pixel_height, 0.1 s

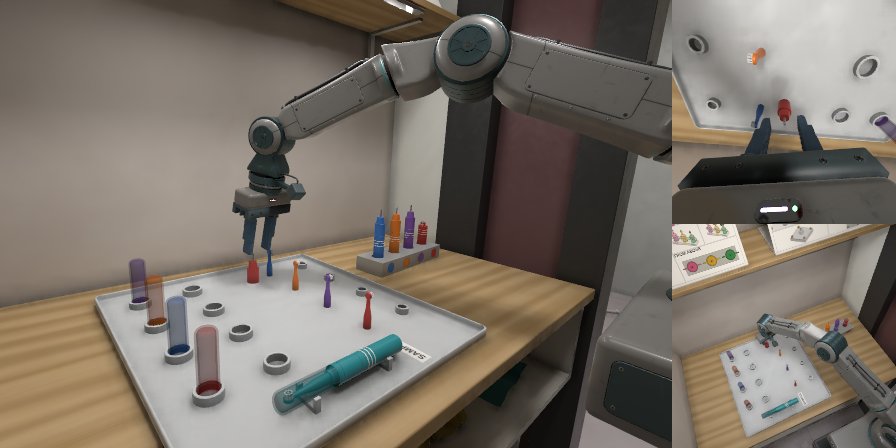R -155 198 703, -17 98 13, -59 0 -80, 37. Base. Camera 284, 1 21 98, 100 -3 0

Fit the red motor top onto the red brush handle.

R256248080 B500500500
